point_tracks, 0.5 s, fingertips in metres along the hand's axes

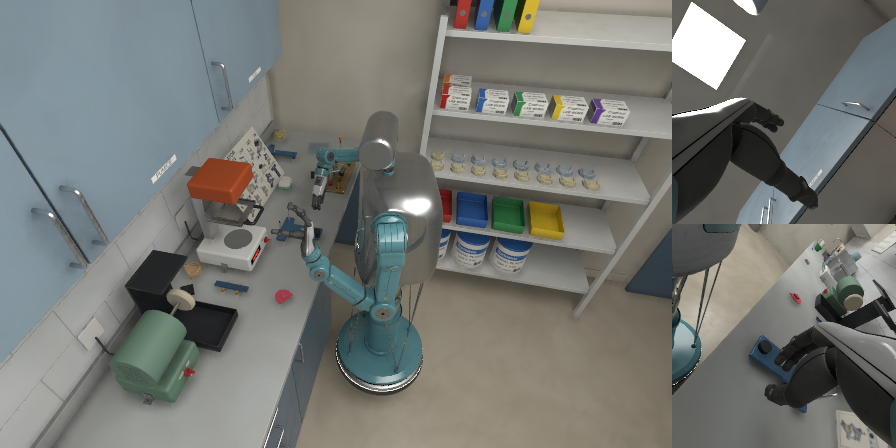R -75 -89 1818, -4 72 69, -35 64 -69, 31, tips 16 24 124, 24 69 125, 7 69 125. L -166 -14 1249, -85 -43 -29, -52 67 52, 96, tips 15 12 123, 21 -106 124, 4 -106 125. Base. Camera 2183, -1 -73 -68
0: (318.9, 182.5, 1.735)
1: (320.5, 200.1, 1.835)
2: (316.3, 206.8, 1.801)
3 thumb: (0.016, 0.024, 0.124)
4 index: (0.024, 0.069, 0.125)
5 middle: (0.007, 0.069, 0.125)
10: (315.2, 234.8, 1.284)
11: (273.7, 230.7, 1.279)
12: (290.4, 205.5, 1.218)
13 thumb: (0.015, 0.012, 0.123)
14 index: (0.021, -0.106, 0.124)
15 middle: (0.004, -0.106, 0.125)
base: (0.000, 0.000, 0.000)

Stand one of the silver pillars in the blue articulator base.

0: (323.0, 160.1, 1.796)
1: (325.8, 178.4, 1.895)
2: (320.2, 184.1, 1.863)
3 thumb: (0.015, 0.024, 0.124)
5 middle: (0.006, 0.070, 0.125)
10: (315.2, 234.7, 1.283)
11: (273.7, 230.7, 1.279)
12: (290.5, 205.5, 1.218)
